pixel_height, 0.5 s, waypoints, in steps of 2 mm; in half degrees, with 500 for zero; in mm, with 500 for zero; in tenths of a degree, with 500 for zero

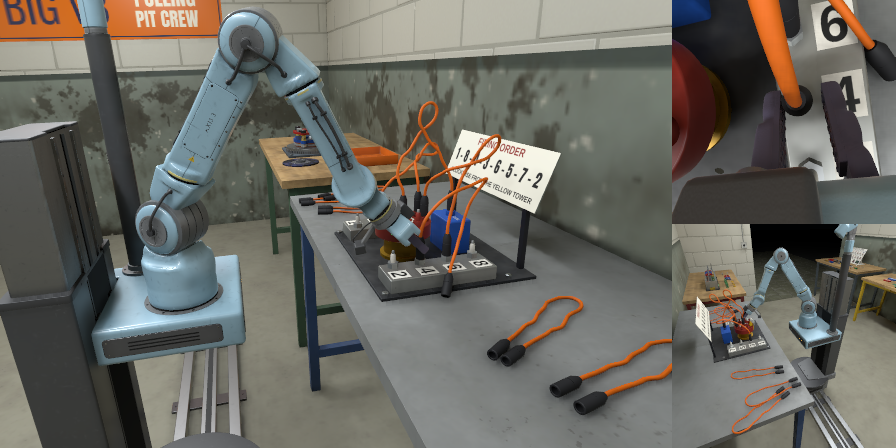R 163 361 898, 68 71 16, 24 -1 -97, 25. Base. Camera 1297, -1 33 94, 100 3 0

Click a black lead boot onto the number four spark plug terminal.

R408236476499494503500 B500500500
